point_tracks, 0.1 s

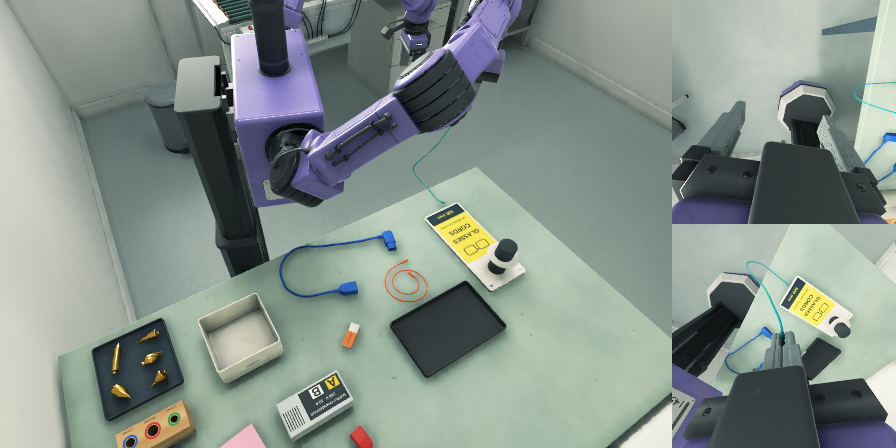R 298 -277 925, 0 63 78, 95 24 -19, 5. L 221 -465 1229, 0 62 78, 18 77 -61, 94. Base. Camera 921, 0 -62 -78
0: (480.0, 51.5, 0.832)
1: (459.8, 100.8, 0.928)
2: (470.9, 102.8, 0.923)
10: (413.7, 30.3, 1.135)
11: (413.4, 80.1, 1.194)
12: (402.5, 59.9, 1.264)
base: (0.000, 0.000, 0.000)

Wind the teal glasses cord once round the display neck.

0: (479.8, 92.5, 0.879)
1: (461.5, 135.8, 0.974)
2: (470.0, 136.7, 0.971)
10: (413.8, 30.4, 1.135)
11: (413.5, 80.1, 1.194)
12: (402.5, 59.9, 1.264)
